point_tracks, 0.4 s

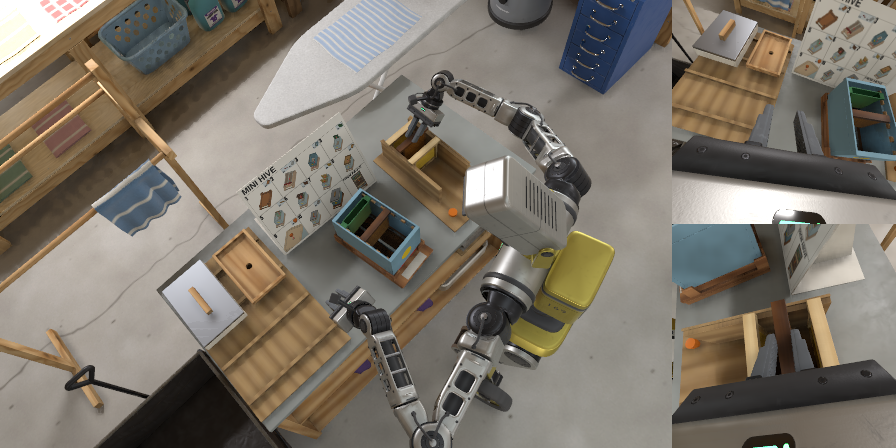R 256 -294 1822, -38 74 55, -65 -64 42, 21. L -2 202 1474, -46 -16 88, 67 -71 22, 30. Base. Camera 2486, -16 -42 -89
0: (428.2, 104.4, 1.756)
1: (415.6, 138.8, 1.814)
2: (407.0, 131.9, 1.831)
10: (355.9, 310.9, 1.369)
11: (340.3, 290.7, 1.480)
12: (328.0, 304.4, 1.469)
base: (0.000, 0.000, 0.000)

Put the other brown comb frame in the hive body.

0: (426.3, 90.5, 1.665)
1: (411.0, 125.4, 1.727)
2: (406.6, 121.9, 1.735)
10: (355.9, 311.0, 1.369)
11: (340.4, 290.7, 1.479)
12: (328.1, 304.4, 1.468)
